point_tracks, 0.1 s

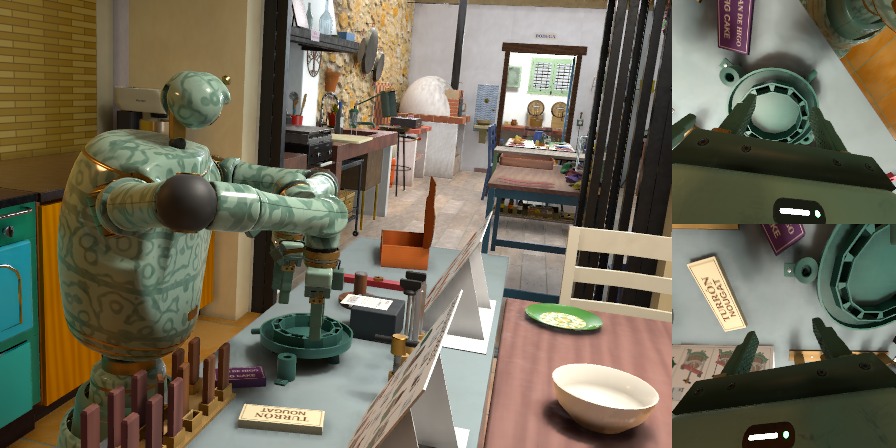R -37 193 1256, -7 98 21, 4 -21 98, 76. L -118 142 1403, -15 96 22, -25 -26 93, 74. Base. Camera 1372, 7 -98 -21
0: (319.6, 263.7, 1.231)
1: (313.9, 333.8, 1.209)
2: (317.5, 315.8, 1.303)
10: (287.0, 235.5, 1.376)
11: (275.7, 282.2, 1.447)
12: (283.4, 297.7, 1.359)
base: (0.000, 0.000, 0.000)

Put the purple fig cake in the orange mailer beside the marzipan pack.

0: (319.6, 263.6, 1.231)
1: (313.8, 333.7, 1.209)
2: (317.5, 315.7, 1.303)
10: (287.0, 235.5, 1.376)
11: (275.7, 282.1, 1.447)
12: (283.5, 297.7, 1.359)
base: (-0.010, -0.034, -0.007)
